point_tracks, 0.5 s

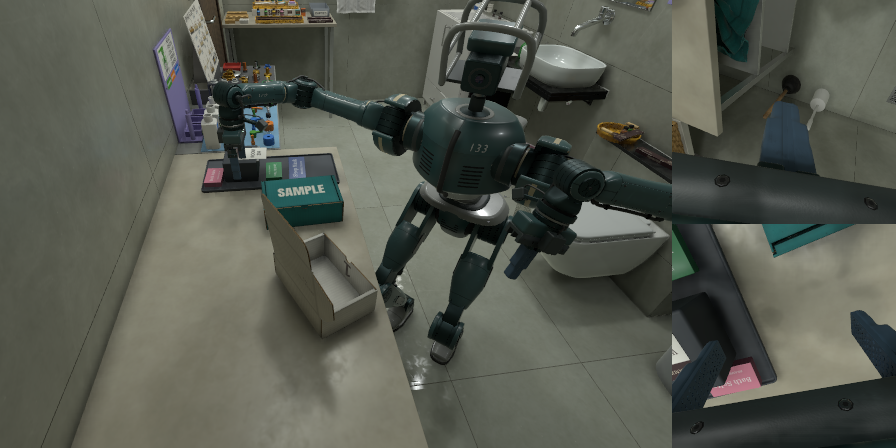R -287 -178 1115, -2 77 63, 7 63 -77, 110. L 352 95 746, -34 83 45, 93 23 28, 0. Base. Camera 1525, 2 -76 -65
0: (232.4, 125.7, 1.039)
1: (241.4, 152.8, 1.166)
2: (235.8, 175.1, 1.065)
10: (547.2, 221.0, 0.691)
11: (515.5, 271.8, 0.749)
12: (507.5, 269.8, 0.743)
base: (0.000, 0.000, 0.000)

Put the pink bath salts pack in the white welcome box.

0: (209.1, 117.5, 1.111)
1: (219.8, 143.7, 1.237)
2: (212.7, 163.9, 1.138)
10: (547.1, 220.9, 0.691)
11: (516.3, 271.9, 0.749)
12: (506.7, 269.6, 0.742)
